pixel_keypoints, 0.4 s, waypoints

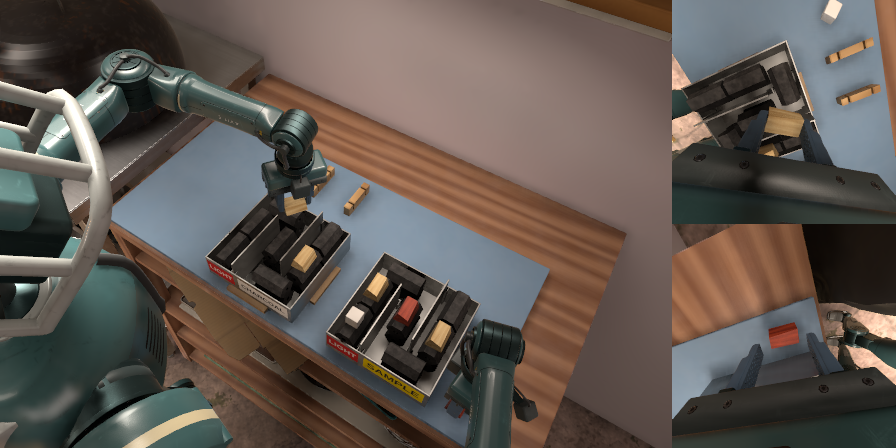R 222 294 883, -1 60 80, -64 61 -47, 62. L -83 -45 1014, -8 49 87, 93 -28 24, 45. Base. Camera 944, 1 -60 -80

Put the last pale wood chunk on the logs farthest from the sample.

R643714500 L429409502438450506415475495 B500500500
